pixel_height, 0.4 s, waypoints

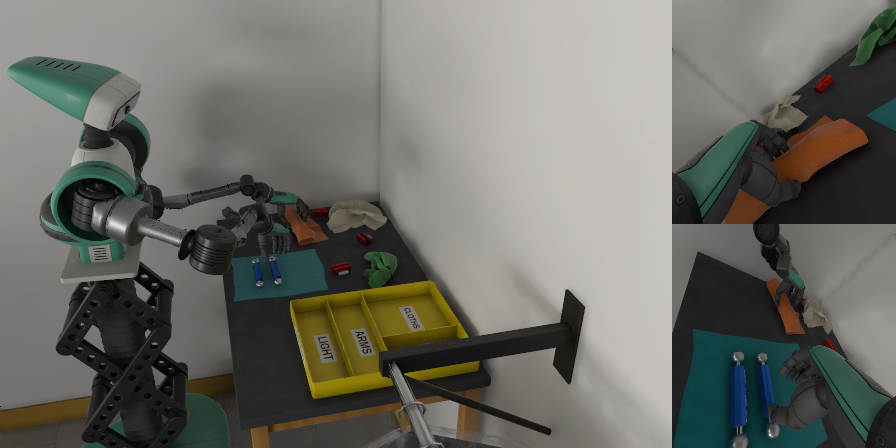R -222 988 1683, -1 100 0, 41 0 91, 45, tips 15 17 124, 21 77 125, 4 77 125, -12 77 121, -27 80 109. L -164 1032 1983, 29 95 8, -92 30 -26, 42, tips 16 -16 125, 21 -73 126, 4 -72 125, -13 -70 122, -27 -67 109. Base. Camera 1069, -1 47 88, 100 3 0

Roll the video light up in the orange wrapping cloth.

R271253080500500500501t500500500i500500500m500500500r500500500l500500500 L296220037493503528485t499494499i500504499m500502500r500503500l500501500 B500500500
